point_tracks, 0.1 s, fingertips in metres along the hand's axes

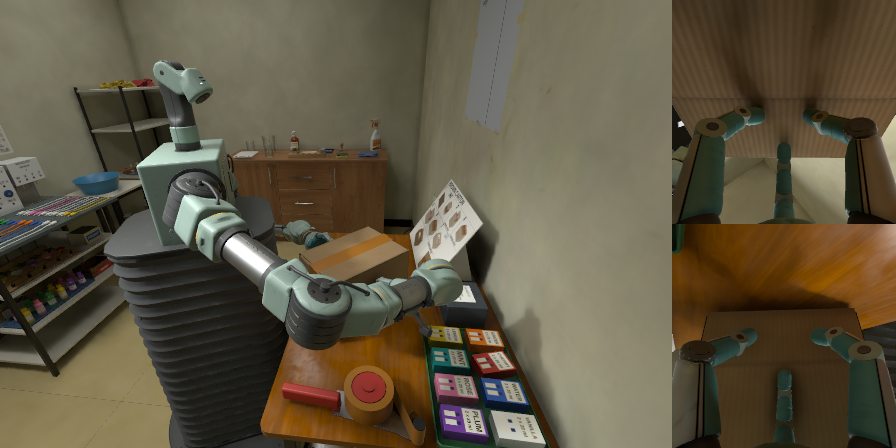R 129 221 824, -35 43 83, -94 -20 -29, 66, tips 0 -43 147, 37 21 147, -32 19 146. L -6 102 991, 55 29 -78, 77 20 61, 50, tips 0 33 146, 29 -17 146, -28 -16 147. Base. Camera 662, -3 -90 -44
0: (406.9, 294.4, 0.724)
1: (396.7, 306.9, 0.837)
2: (368.3, 303.1, 0.812)
3 thumb: (0.000, -0.043, 0.147)
4 index: (0.037, 0.021, 0.147)
5 middle: (-0.032, 0.019, 0.146)
10: (314.7, 241.9, 1.085)
11: (341.1, 255.9, 1.012)
12: (324.6, 253.0, 0.969)
13 thumb: (0.000, 0.033, 0.146)
14 index: (0.029, -0.017, 0.146)
15 middle: (-0.028, -0.016, 0.147)
base: (0.000, 0.000, 0.000)

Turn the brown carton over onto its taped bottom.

0: (408.3, 282.2, 0.715)
1: (398.7, 296.8, 0.828)
2: (368.0, 292.3, 0.801)
5 middle: (-0.041, 0.023, 0.147)
10: (315.4, 234.3, 1.072)
11: (342.1, 245.5, 0.994)
12: (323.7, 246.0, 0.956)
13 thumb: (0.000, 0.033, 0.147)
14 index: (0.028, -0.016, 0.147)
15 middle: (-0.029, -0.016, 0.147)
